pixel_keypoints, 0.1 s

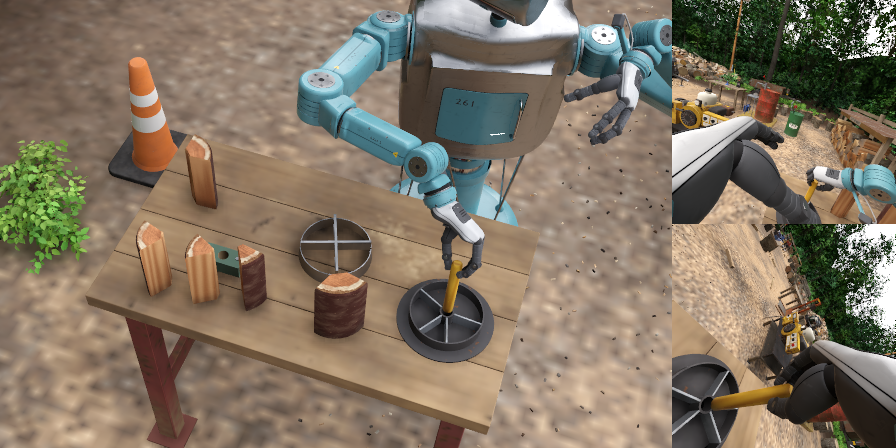R 240 86 1748, -14 88 46, 82 36 -44, 15, tips 15 31 124, 21 61 125, 4 61 125. L 471 -206 1685, -85 48 22, -22 -70 68, 96, tips 15 12 123, 21 -106 124, 4 -106 125. Base. Camera 2391, 3 -62 -79

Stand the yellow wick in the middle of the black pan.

R632488503614564502623570506t500510497i499493498m500497499 L801290500
